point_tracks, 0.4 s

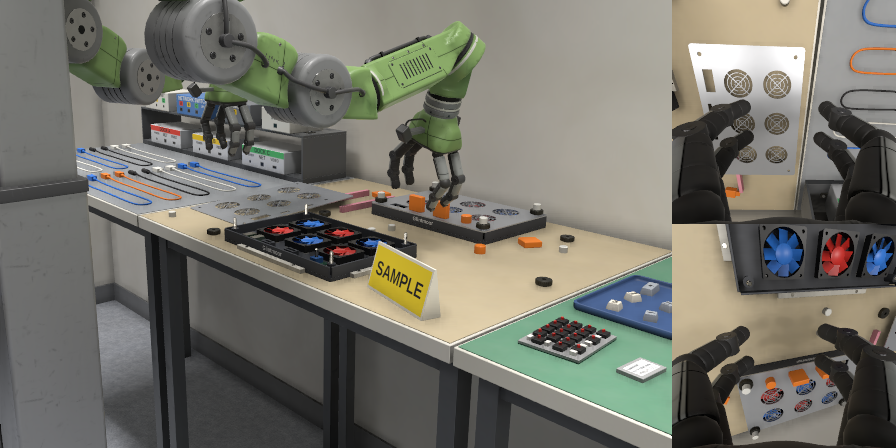R 149 -59 1289, -16 85 50, -65 -47 60, 68, tips 18 -42 146, 18 42 146, -18 42 146, -18 -42 146. L -232 -167 1572, -1 96 27, -67 -21 72, 68, tips 19 42 147, 18 -42 147, -18 -42 146, -18 42 146. Base. Camera 382, 1 -97 -26
0: (435.3, 127.0, 1.229)
1: (438.0, 201.0, 1.263)
2: (401.9, 178.6, 1.316)
3: (0.018, -0.042, 0.146)
4: (0.018, 0.042, 0.146)
5: (-0.018, 0.042, 0.146)
6: (-0.018, -0.042, 0.146)
10: (225.1, 88.3, 1.539)
11: (215.3, 142.3, 1.604)
12: (238.5, 147.8, 1.540)
13: (0.019, 0.042, 0.147)
14: (0.018, -0.042, 0.147)
15: (-0.018, -0.042, 0.146)
16: (-0.018, 0.042, 0.146)
base: (0.000, 0.000, 0.000)

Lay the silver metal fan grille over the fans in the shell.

0: (430.5, 125.7, 1.240)
1: (434.1, 199.4, 1.272)
2: (398.0, 177.5, 1.326)
4: (0.018, 0.043, 0.146)
10: (222.8, 90.7, 1.553)
11: (213.4, 144.5, 1.615)
12: (236.4, 149.5, 1.552)
base: (0.012, 0.041, -0.002)
